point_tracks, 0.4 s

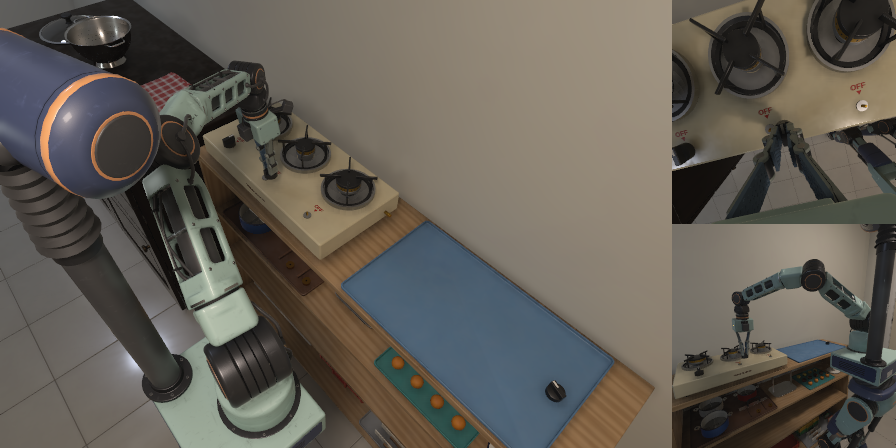R -179 -158 1233, 7 60 80, 65 58 -49, 11. Base. Camera 980, 1 -65 -76
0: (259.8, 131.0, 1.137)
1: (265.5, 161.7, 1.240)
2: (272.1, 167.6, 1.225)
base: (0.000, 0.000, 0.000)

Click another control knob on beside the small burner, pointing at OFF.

0: (259.2, 131.0, 1.137)
1: (266.1, 162.6, 1.238)
2: (270.4, 166.4, 1.229)
